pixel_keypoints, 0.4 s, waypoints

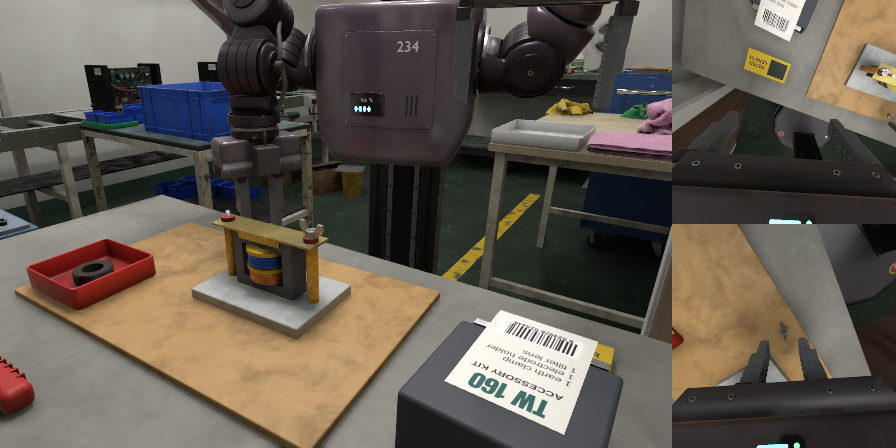R -108 -6 645, 1 93 36, 87 -19 46, 34. L 179 -122 414, 1 93 37, -94 -12 32, 110. Base. Camera 288, -1 -93 -36

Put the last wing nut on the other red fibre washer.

R417380518407508513439495521 L713109499620300499770305499 B500500500
